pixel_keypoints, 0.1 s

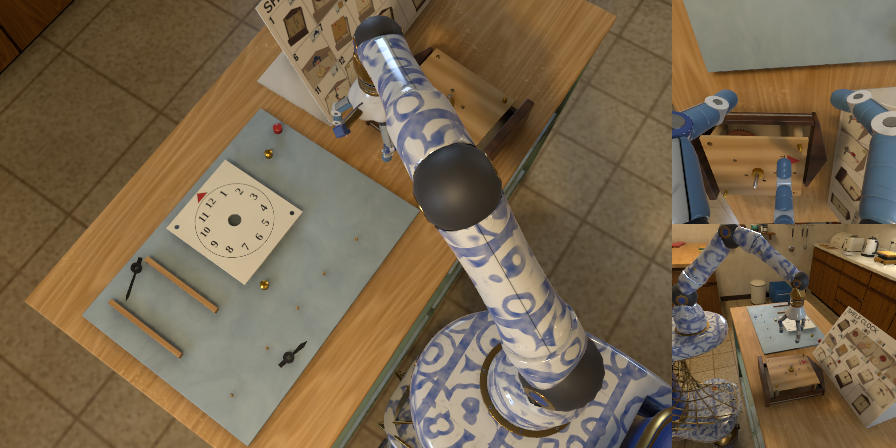R 69 -171 1209, 3 36 93, -35 -87 35, 100, tips 0 -58 146, 50 29 147, -50 29 147. Base. Camera 1213, -3 -36 -93

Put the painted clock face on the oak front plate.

R512325492526422492500335494t500500500i500500500m500500499 B500500500
